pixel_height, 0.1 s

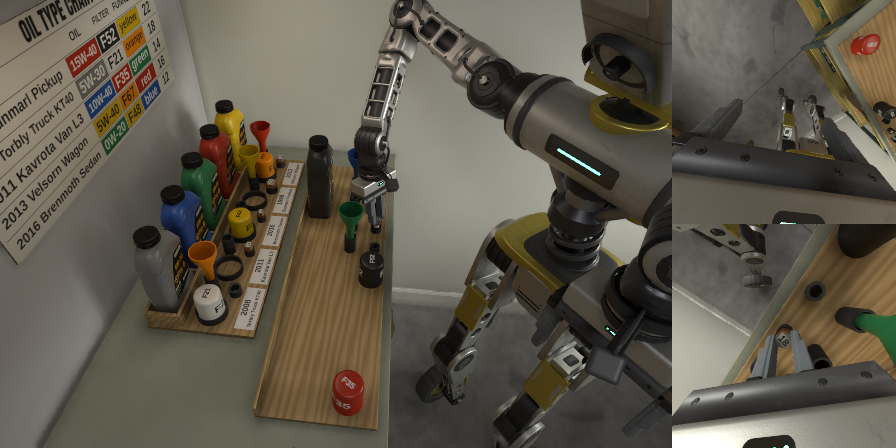R 104 754 812, 12 98 -14, -76 0 -65, 20. L 277 458 232, 0 100 0, -50 0 86, 110. Base. Camera 812, 0 69 72, 100 0 0

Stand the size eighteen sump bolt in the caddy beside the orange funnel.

R376215059500491501480 L585376354 B500500500
